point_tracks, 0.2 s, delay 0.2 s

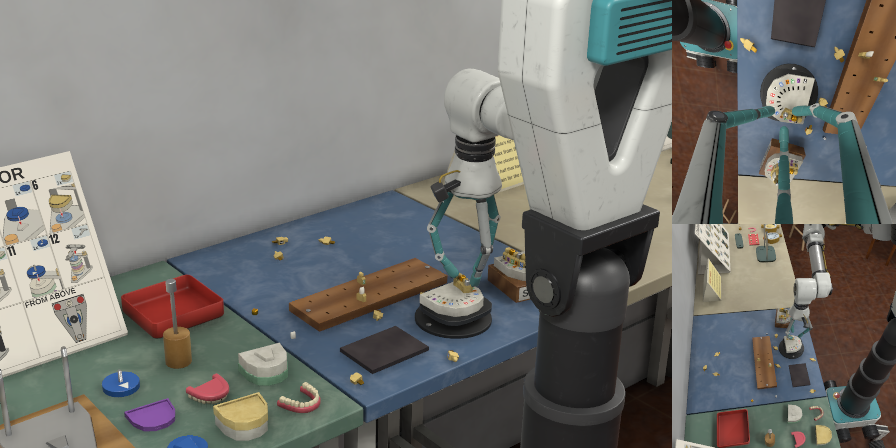R 209 76 1710, 1 88 47, -27 -45 85, 31, tips 0 -23 200, 19 10 200, -18 11 200. Base. Camera 869, -1 -91 -42
0: (471.1, 203.0, 1.655)
1: (473.7, 278.8, 1.689)
2: (461.7, 263.3, 1.732)
3: (0.000, -0.023, 0.200)
4: (0.019, 0.010, 0.200)
5: (-0.018, 0.011, 0.200)
base: (0.000, 0.000, 0.000)

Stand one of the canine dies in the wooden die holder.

0: (467.6, 202.7, 1.618)
1: (476.6, 278.7, 1.655)
2: (452.6, 266.8, 1.689)
4: (0.018, 0.011, 0.200)
